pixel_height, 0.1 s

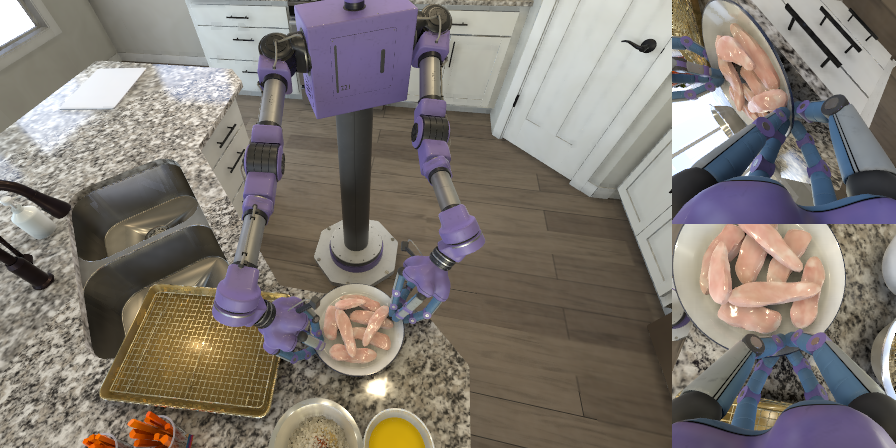R -98 848 281, 53 85 -4, -50 27 -82, 5, tips 0 -6 178, 11 3 180, -2 19 178, -24 1 177. L 113 845 349, -55 74 -39, 19 56 81, 11, tips 0 25 178, 6 5 182, -4 -5 181, -22 3 179. Camera 892, -5 79 61, 100 6 0

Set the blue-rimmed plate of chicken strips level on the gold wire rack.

R316340046500500500495t500510495i482498489m503486492r508498496 L395312049500500500489t500492496i481495489m504518490r515497492
